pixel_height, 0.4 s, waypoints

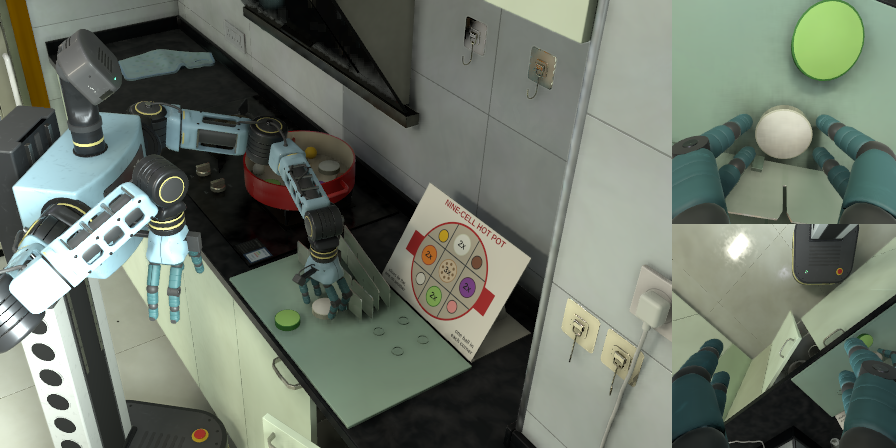R -276 875 1045, 0 100 0, 18 0 98, 112, tips 19 -66 131, 19 66 131, -19 66 131, -19 -66 131. L -28 1178 1360, 0 100 0, -73 0 68, 59, tips 19 38 131, 19 -38 131, -19 -38 131, -19 38 131. Base. Camera 1213, 0 58 82, 100 0 0

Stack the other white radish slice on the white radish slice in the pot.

R176288338t500500500i500500500m500500500r500500500 L324304025500500500498t500498500i500502500m500502500r500498500 B500500500
